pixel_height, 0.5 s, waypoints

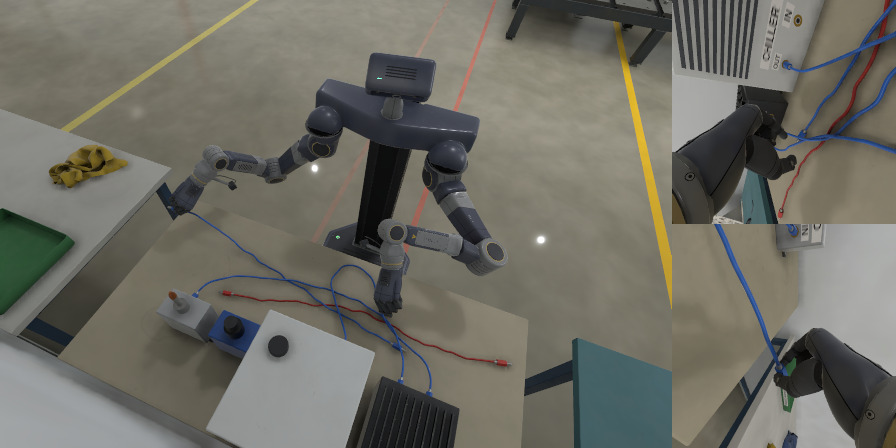R -520 957 736, -71 70 9, -12 1 -99, 3, tips 15 35 124, 15 61 125, 7 45 62, -10 43 56, -22 42 51. L 206 951 380, 45 84 -29, 55 0 84, 17, tips 15 -25 124, 15 -70 126, 6 -44 74, -10 -40 66, -21 -39 59. Base. Camera 1058, 3 81 58, 100 -4 0

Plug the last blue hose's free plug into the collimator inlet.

R159206082500508505497t502528488i505472487m500500500r500500500l501499501 L371317075504490508501t500500501i500500500m500500500r500500500l500500500 B500500500
